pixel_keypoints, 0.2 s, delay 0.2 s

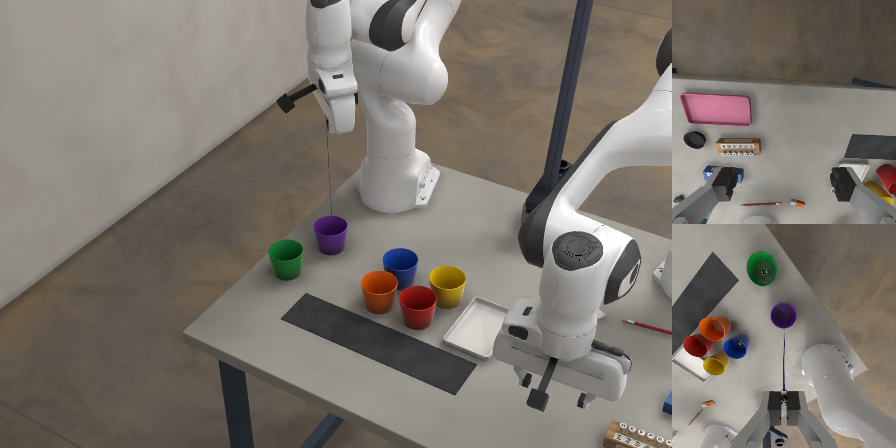R -9 -204 1955, 3 79 61, -28 -58 77, 4. L 340 257 1492, 3 79 61, -87 -28 41, 80. Camera 2197, -3 -79 -61

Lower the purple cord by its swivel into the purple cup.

R493272500496353501493346499 L725662500
